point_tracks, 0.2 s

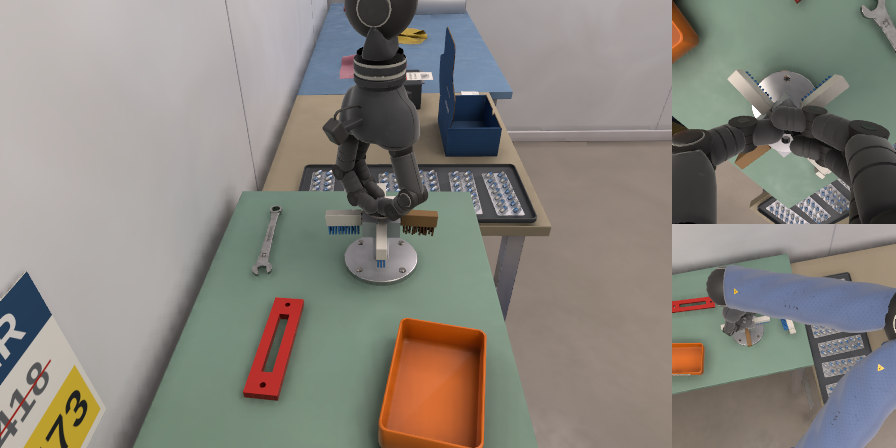R 58 -22 661, 4 81 59, -65 -43 63, 0, tips 0 -12 160, 15 -2 157, -15 16 162. Base. Camera 1360, -5 -80 -59
0: (378.0, 126.4, 0.590)
1: (382.1, 210.3, 0.655)
2: (371.9, 204.3, 0.667)
3: (0.000, -0.012, 0.160)
4: (0.015, -0.002, 0.157)
5: (-0.015, 0.016, 0.162)
base: (0.000, 0.000, 0.000)

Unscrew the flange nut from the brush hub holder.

0: (377.8, 125.9, 0.591)
1: (382.0, 209.8, 0.655)
2: (371.8, 203.6, 0.669)
3: (0.000, -0.015, 0.160)
4: (0.015, 0.001, 0.157)
5: (-0.015, 0.019, 0.162)
